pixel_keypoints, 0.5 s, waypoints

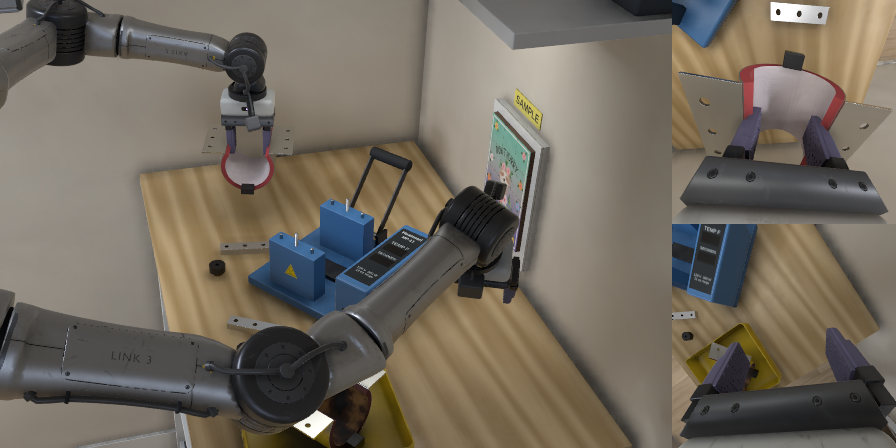R 185 82 1263, 7 47 88, 98 11 -13, 94. L -162 -151 1721, -2 83 56, -100 -2 0, 53. Camera 1003, 2 -83 -56

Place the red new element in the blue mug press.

R638529500 L453307438433406432474392450
